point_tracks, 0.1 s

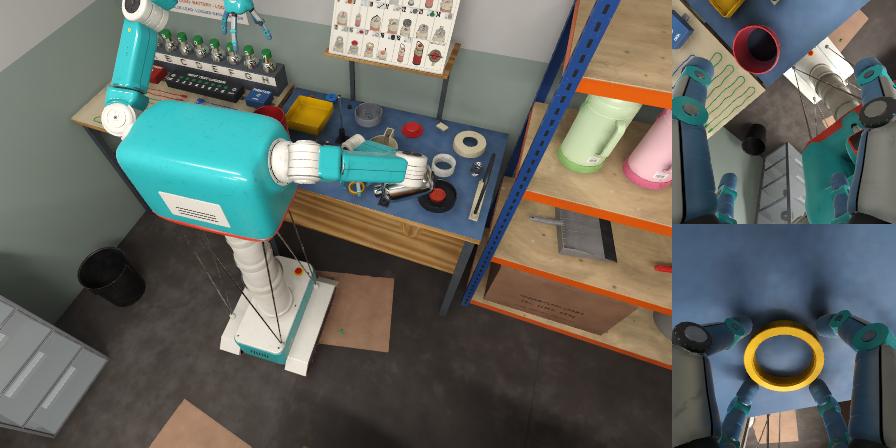R 80 -146 1603, 8 56 83, 14 81 -56, 69, tips 0 -41 123, 41 0 123, 0 41 123, -41 0 123. L -266 -566 1230, 6 57 82, 95 22 -23, 126, tips 0 73 123, 73 0 123, 0 -73 123, -73 0 123. Base. Camera 2019, -6 -56 -82
0: (354.6, 164.2, 1.504)
1: (353.8, 176.6, 1.628)
2: (357.7, 194.0, 1.578)
3: (0.000, -0.041, 0.123)
4: (0.041, 0.000, 0.123)
5: (0.000, 0.041, 0.123)
6: (-0.041, 0.000, 0.123)
10: (234.7, -9.2, 1.131)
11: (267.8, 35.2, 1.213)
12: (223.5, 29.6, 1.246)
13: (0.000, 0.073, 0.123)
14: (0.073, 0.000, 0.123)
15: (0.000, -0.073, 0.123)
16: (-0.073, 0.000, 0.123)
base: (0.000, 0.000, 0.000)

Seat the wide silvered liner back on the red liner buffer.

0: (354.5, 164.3, 1.504)
1: (353.8, 177.0, 1.627)
2: (357.6, 193.8, 1.579)
3: (0.000, -0.039, 0.123)
4: (0.038, 0.000, 0.123)
5: (0.000, 0.038, 0.123)
6: (-0.038, 0.000, 0.123)
10: (234.6, -9.2, 1.131)
11: (267.7, 35.2, 1.213)
12: (223.4, 29.6, 1.246)
